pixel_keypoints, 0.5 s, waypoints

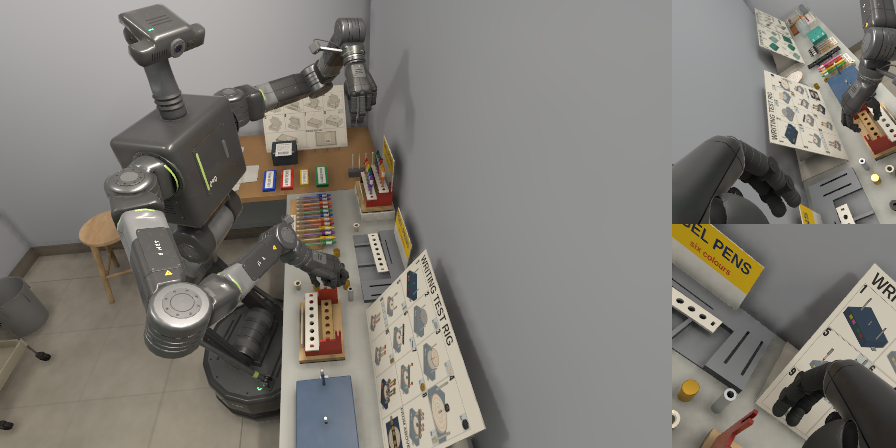R -23 161 974, 6 73 68, 99 -10 2, 43, tips 14 18 124, 24 76 125, 6 76 125, -10 40 66, -22 39 60. L 52 -299 984, 3 77 64, -24 -61 75, 13, tips 15 -33 125, 23 -61 126, 6 -61 125, -10 -40 66, -21 -39 60. Base. Camera 928, -4 -74 -67

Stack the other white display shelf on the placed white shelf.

R519486585509533577532529577t500500500m500500500r500500500l501499500 L518274501516336504519345498t500500500i500500500m500499500r500499499l500500500 B500500500
